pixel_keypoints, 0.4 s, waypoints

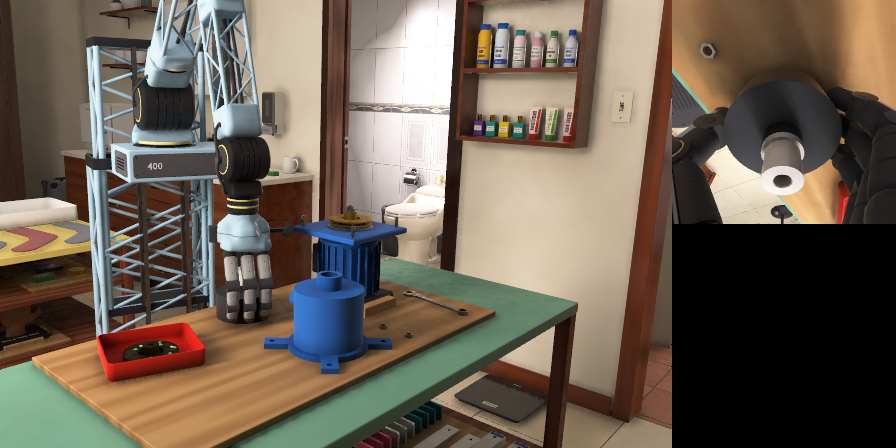R -181 149 1208, -2 98 21, 30 20 -93, 102, tips 0 -65 175, 30 52 178, 0 61 178, -30 52 178. Base. Camera 1240, 2 -98 -21

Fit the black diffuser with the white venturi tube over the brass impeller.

R407519500404596493412621506t500525499i500486499m500487500r500486499 B500500500
